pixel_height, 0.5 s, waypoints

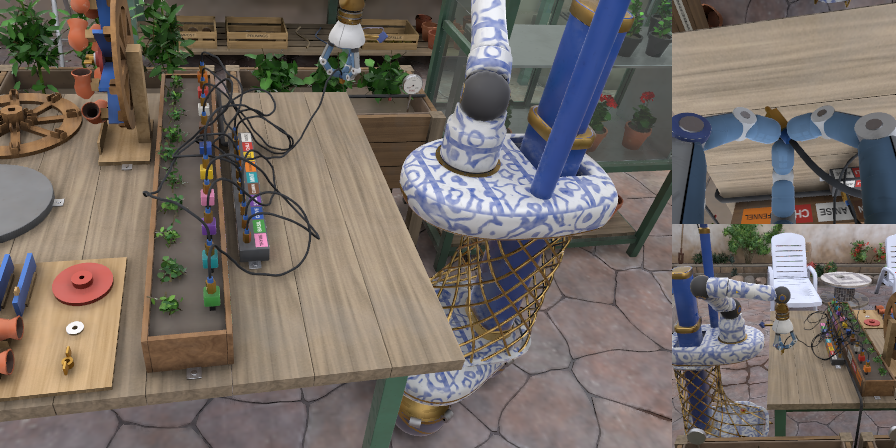R 74 658 1423, -3 100 -1, -43 -2 -90, 9, tips 0 -12 131, 11 5 133, -12 6 132. Base. Camera 805, 6 63 77, 100 -9 0

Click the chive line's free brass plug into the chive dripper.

R346073203486548509491t500503499i487496490m513496490 B500500500
